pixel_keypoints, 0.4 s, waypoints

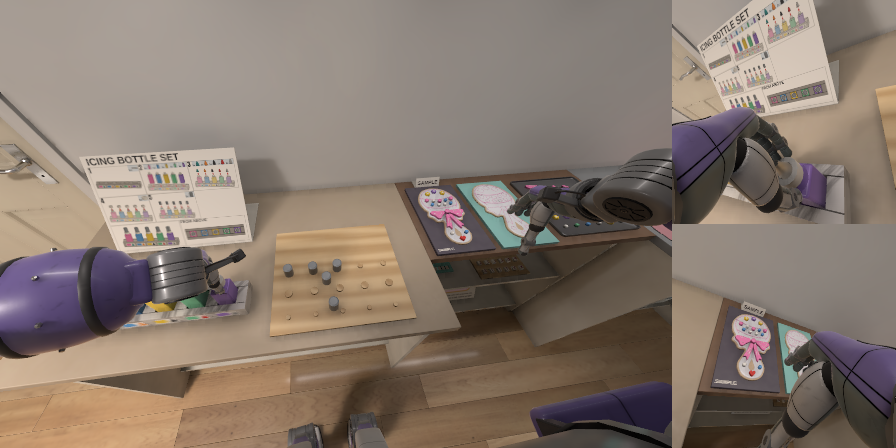R 394 9 482, 0 66 75, 34 -70 62, 96, tips 15 -12 123, 21 106 124, 4 106 125, -13 107 122. L -286 137 531, 1 66 75, 67 55 -50, 39, tips 15 -20 125, 24 -74 125, 6 -74 126, -10 -40 66. Base. Camera 1429, 0 -66 -75

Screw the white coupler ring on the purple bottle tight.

R723439501t500500500 L355542502392584529368585474t500500500i500500500m500500500r500500500
